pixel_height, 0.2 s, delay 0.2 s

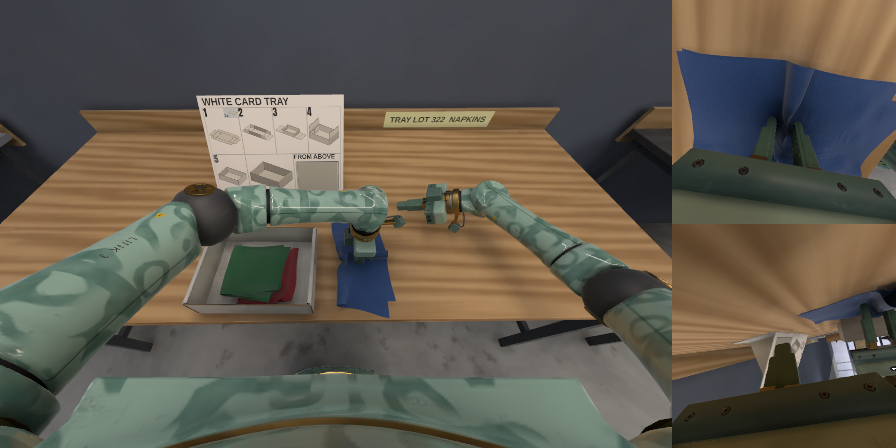R 195 509 431, -84 46 29, -32 1 -95, 0. L 65 556 292, -1 100 -1, 0 -1 -100, 22. Base. Head 0 54. Camera 570, 0 81 58, 100 0 0

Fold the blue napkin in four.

R401205061500500500501 L358253012500500500512 B500500500
